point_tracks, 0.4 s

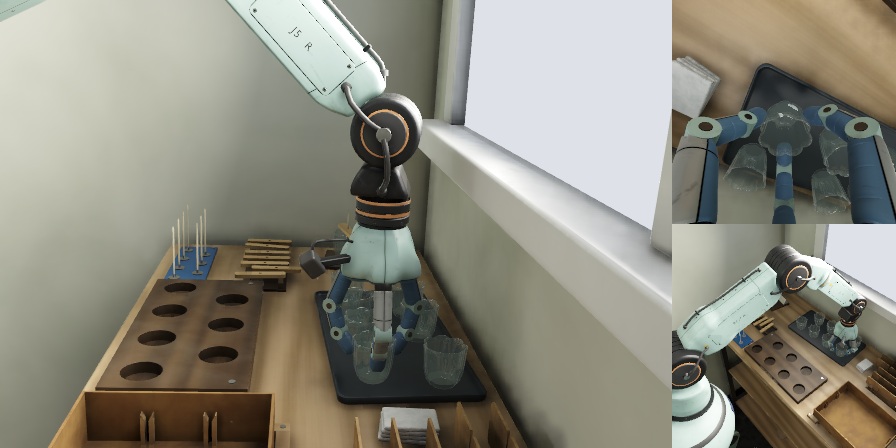R 44 142 806, -4 96 26, -6 -26 96, 42, tips 0 -28 146, 26 15 146, -25 15 146. Base. Camera 390, 4 -96 -26
0: (379.5, 247.1, 0.774)
1: (376.7, 359.0, 0.776)
2: (370.9, 335.6, 0.836)
3: (0.000, -0.028, 0.146)
4: (0.026, 0.015, 0.146)
5: (-0.025, 0.015, 0.146)
base: (0.000, 0.000, 0.000)

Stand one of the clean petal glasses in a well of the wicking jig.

0: (368.9, 186.0, 0.768)
1: (365.4, 296.1, 0.777)
2: (361.6, 282.0, 0.821)
3: (0.000, -0.018, 0.143)
4: (0.013, 0.008, 0.141)
5: (-0.012, 0.007, 0.142)
